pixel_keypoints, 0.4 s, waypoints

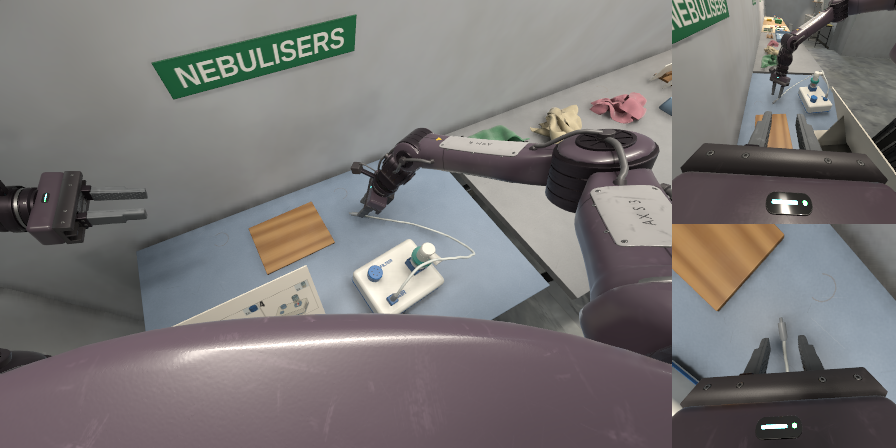R 84 -51 799, -32 39 86, 22 -85 47, 40. L -345 -35 451, 89 -9 45, 32 83 -46, 34. Base. Camera 1527, 0 -48 -88

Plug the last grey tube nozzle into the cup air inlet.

R539454544520494539524470537 L207475501 B500500500
